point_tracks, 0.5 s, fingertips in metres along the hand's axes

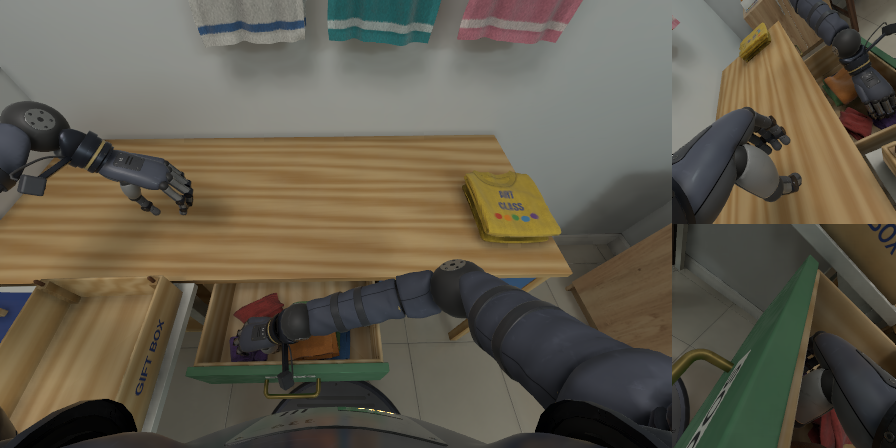R -191 319 699, -7 58 81, -100 -3 -6, 51, tips 15 14 124, 21 80 126, 4 80 125, -12 80 122, -27 81 109. L -349 -31 576, 0 59 81, -99 10 -7, 40, tips 15 -19 124, 21 -74 125, 4 -74 125, -12 -75 122, -27 -77 109. Base. Head 0 54. Camera 1403, 0 -58 -81
0: (251.0, 337.3, 0.601)
1: (273.7, 349.0, 0.701)
2: (245.4, 348.8, 0.697)
3 thumb: (0.015, 0.014, 0.124)
4 index: (0.021, 0.080, 0.126)
5 middle: (0.004, 0.080, 0.125)
6 ring: (-0.012, 0.080, 0.122)
7 little: (-0.027, 0.081, 0.109)
10: (134.1, 164.4, 0.479)
11: (153.1, 209.4, 0.574)
12: (182.9, 206.7, 0.578)
13 thumb: (0.015, -0.019, 0.124)
14 index: (0.021, -0.074, 0.125)
15 middle: (0.004, -0.074, 0.125)
16 ring: (-0.012, -0.075, 0.122)
17 little: (-0.027, -0.077, 0.109)
base: (0.000, 0.000, 0.000)
head: (0.001, 0.949)

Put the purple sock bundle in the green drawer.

0: (252.8, 337.2, 0.601)
1: (276.3, 348.7, 0.700)
2: (248.2, 348.9, 0.697)
3 thumb: (0.015, 0.013, 0.124)
6 ring: (-0.012, 0.080, 0.121)
10: (134.1, 164.4, 0.479)
11: (153.2, 209.4, 0.574)
12: (182.9, 206.7, 0.578)
14 index: (0.021, -0.074, 0.126)
15 middle: (0.004, -0.075, 0.125)
17 little: (-0.027, -0.076, 0.109)
